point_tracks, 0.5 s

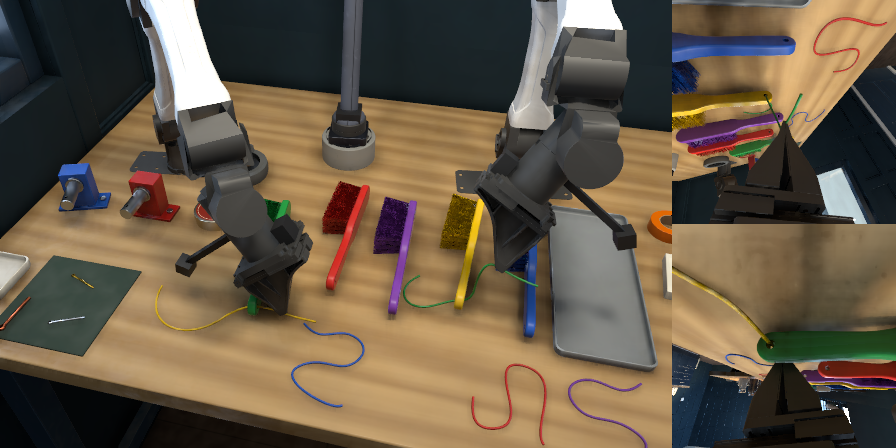R -79 116 805, 55 75 37, 14 -51 85, 0. L 213 50 738, -55 72 42, -30 31 -90, 0. Camera 1474, 0 -76 -65
0: (224.3, 243.0, 0.761)
1: (276.5, 311.9, 0.796)
2: (279.7, 302.7, 0.813)
10: (571.8, 192.5, 0.687)
11: (503.2, 265.8, 0.729)
12: (503.7, 260.0, 0.747)

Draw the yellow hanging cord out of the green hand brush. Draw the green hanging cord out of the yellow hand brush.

10: (600.7, 113.7, 0.636)
11: (526.4, 198.8, 0.654)
12: (525.5, 198.2, 0.673)
